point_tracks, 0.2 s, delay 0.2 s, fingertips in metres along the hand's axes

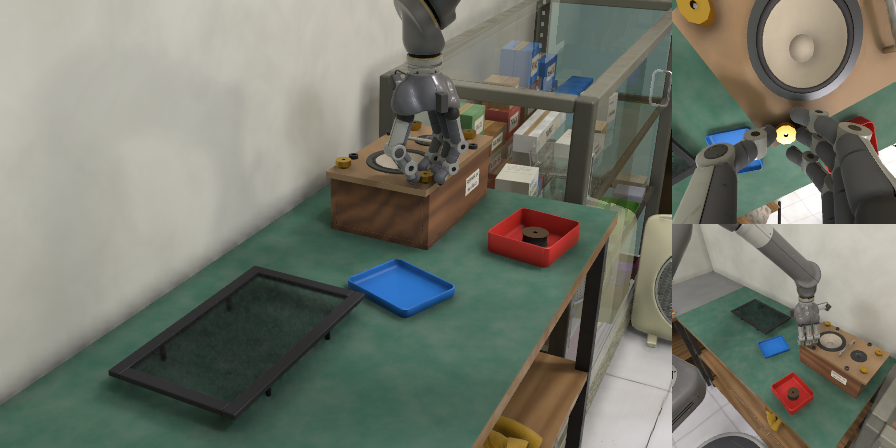R 154 -96 1513, 4 91 42, 90 -22 38, 24, tips 0 -22 175, 30 16 176, 0 25 178, -30 15 176. Base. Camera 683, -1 -91 -41
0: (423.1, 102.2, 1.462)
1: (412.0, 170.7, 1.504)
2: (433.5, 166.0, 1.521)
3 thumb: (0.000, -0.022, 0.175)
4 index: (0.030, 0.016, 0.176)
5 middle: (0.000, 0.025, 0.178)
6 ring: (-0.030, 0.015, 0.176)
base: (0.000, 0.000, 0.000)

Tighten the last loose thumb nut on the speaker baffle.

0: (423.1, 101.2, 1.468)
1: (415.1, 167.0, 1.521)
2: (430.9, 168.8, 1.510)
3 thumb: (0.000, -0.013, 0.172)
4 index: (0.030, 0.017, 0.176)
5 middle: (0.000, 0.016, 0.176)
